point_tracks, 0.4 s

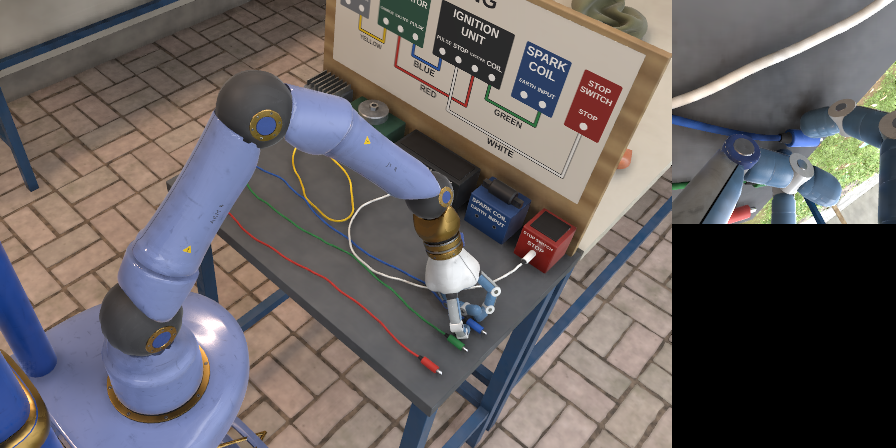R 222 170 1105, 32 85 41, 65 12 -75, 32, tips 0 28 102, 19 11 133, -19 11 133. Base. Camera 910, 5 -68 -73
0: (448.9, 264.8, 1.055)
1: (454.3, 320.0, 1.124)
2: (479.0, 327.2, 1.085)
3: (0.000, 0.028, 0.102)
4: (0.019, 0.011, 0.133)
5: (-0.019, 0.011, 0.133)
base: (0.000, 0.000, 0.000)

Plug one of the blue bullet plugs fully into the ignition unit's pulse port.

0: (448.9, 264.6, 1.055)
1: (457.3, 320.6, 1.120)
2: (475.9, 326.1, 1.090)
4: (0.010, 0.006, 0.131)
5: (-0.010, 0.006, 0.131)
